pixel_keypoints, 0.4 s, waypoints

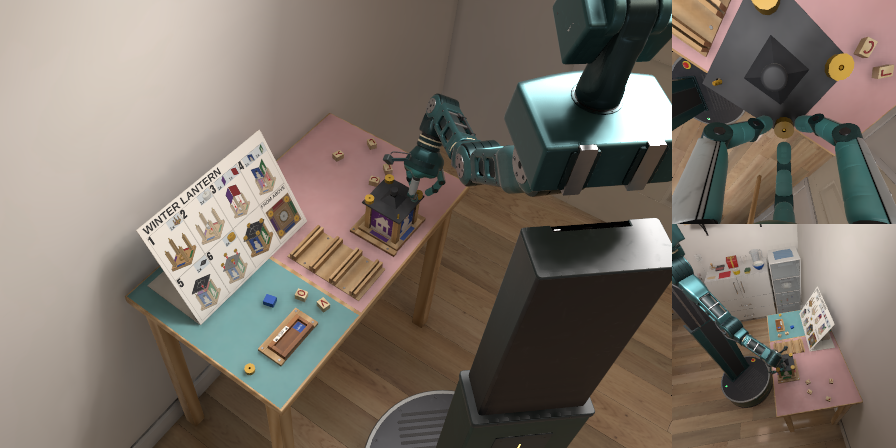R 218 -87 1779, -2 61 79, 49 -68 54, 32, tips 0 -24 152, 21 12 152, -21 12 153. Base. Camera 1469, 1 -63 -78

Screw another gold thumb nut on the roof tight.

R586403500585458501576441499t500501500i500500500m501500499 B500500500
